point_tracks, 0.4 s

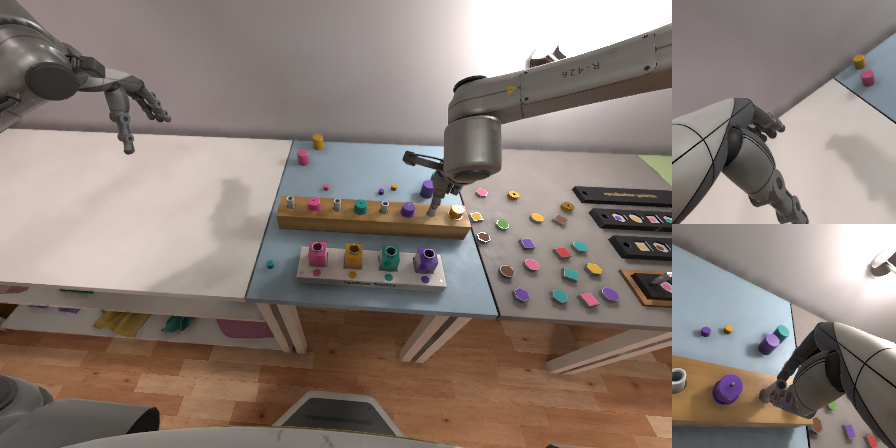R 235 -57 615, 0 64 77, 45 -69 57, 3, tips 16 37 134, 17 65 136, 7 47 76, -11 43 67. L -397 -196 558, 0 64 77, -7 77 -64, 104, tips 9 10 133, 25 -112 135, 6 -113 135, -11 -113 131. Base. Camera 539, 0 -64 -77
0: (453.9, 155.7, 0.522)
1: (434.7, 201.8, 0.608)
2: (437.0, 195.6, 0.621)
3: (0.016, 0.037, 0.134)
4: (0.017, 0.065, 0.136)
5: (0.007, 0.047, 0.076)
6: (-0.011, 0.043, 0.067)
10: (109.7, 67.9, 0.466)
11: (130.3, 147.0, 0.519)
12: (161.4, 115.1, 0.598)
13: (0.009, 0.010, 0.133)
14: (0.025, -0.112, 0.135)
15: (0.006, -0.113, 0.135)
16: (-0.011, -0.113, 0.131)
base: (0.000, 0.000, 0.000)

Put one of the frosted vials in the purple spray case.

0: (464.2, 142.8, 0.457)
1: (441.3, 196.1, 0.544)
2: (443.4, 190.1, 0.555)
3: (0.017, 0.049, 0.131)
4: (0.019, 0.053, 0.132)
5: (0.007, 0.047, 0.071)
6: (-0.011, 0.044, 0.063)
10: (109.5, 68.0, 0.466)
11: (130.1, 147.1, 0.519)
12: (161.2, 115.1, 0.597)
